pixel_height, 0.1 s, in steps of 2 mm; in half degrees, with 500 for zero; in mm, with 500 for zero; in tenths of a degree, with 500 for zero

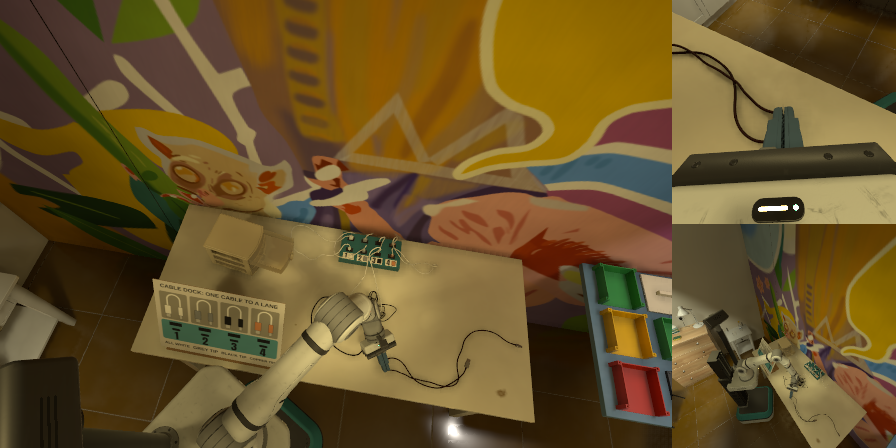R 254 1429 235, 33 66 -67, -90 0 -44, 1. Base. Camera 2194, 5 87 49, 100 -6 0

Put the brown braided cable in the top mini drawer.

R384366381500500500499 B500500500
